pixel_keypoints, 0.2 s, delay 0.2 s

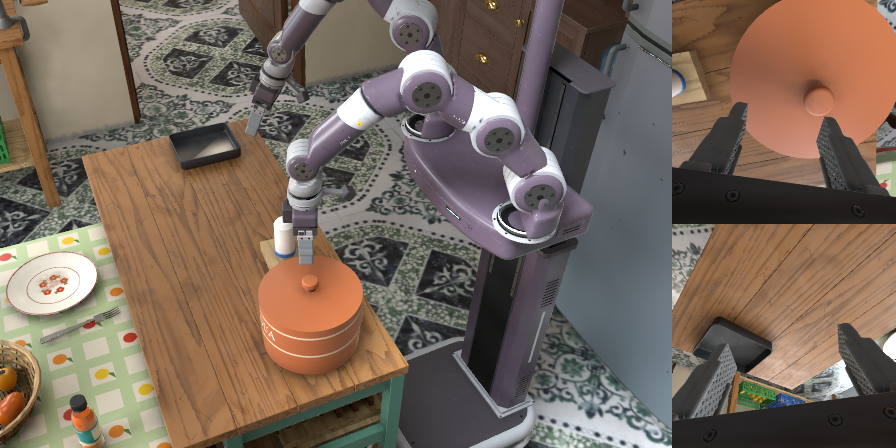R -197 -267 1846, -34 65 68, -26 63 -73, 94. L -61 47 1520, 0 75 66, 1 66 -75, 65. Base. Camera 1290, 1 -75 -66

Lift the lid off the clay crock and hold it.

R436287500431325500416359500 L469465500471552500471511500 B540495489
